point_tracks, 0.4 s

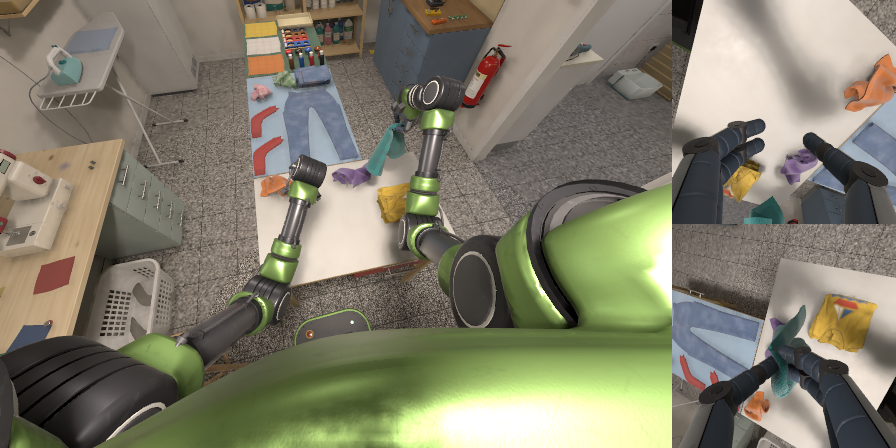R 220 -341 770, 1 12 99, 55 83 -11, 0, tips 0 -12 144, 12 2 147, -12 5 146. L -100 -113 826, 7 34 94, -62 -72 30, 41, tips 0 29 145, 12 -28 146, -12 -28 147. Base. Head -14 63. Camera 1771, 0 -45 -89
0: (410.2, 100.5, 0.651)
1: (397.2, 121.4, 0.771)
2: (400.6, 126.0, 0.769)
3: (0.000, -0.012, 0.144)
4: (0.012, 0.002, 0.147)
5: (-0.012, 0.005, 0.146)
10: (301.1, 174.6, 0.713)
11: (303.1, 186.7, 0.835)
12: (312.7, 197.9, 0.816)
13: (0.000, 0.029, 0.145)
14: (0.012, -0.028, 0.146)
15: (-0.012, -0.028, 0.147)
base: (0.000, 0.000, 0.000)
head: (-0.251, 1.100)

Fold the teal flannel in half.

0: (410.5, 100.5, 0.651)
1: (397.4, 121.5, 0.771)
2: (400.8, 126.0, 0.769)
3: (0.000, 0.013, 0.130)
4: (0.012, -0.020, 0.134)
5: (-0.012, -0.016, 0.135)
10: (301.4, 174.5, 0.713)
11: (303.3, 186.6, 0.835)
12: (312.9, 197.8, 0.817)
14: (0.012, -0.028, 0.147)
15: (-0.012, -0.029, 0.147)
base: (0.019, 0.040, -0.040)
